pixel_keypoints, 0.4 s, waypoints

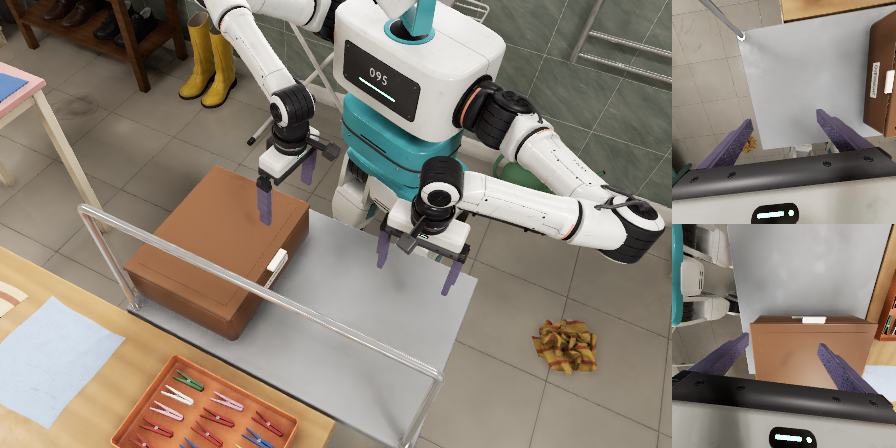R -105 -55 1094, -12 57 82, -57 63 -52, 128. L 147 94 974, -4 61 80, -90 -37 24, 119. Base. Camera 1066, 4 -61 -79

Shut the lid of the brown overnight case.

R446353518471388512424444518 L587511496540544497613590495 B500500500
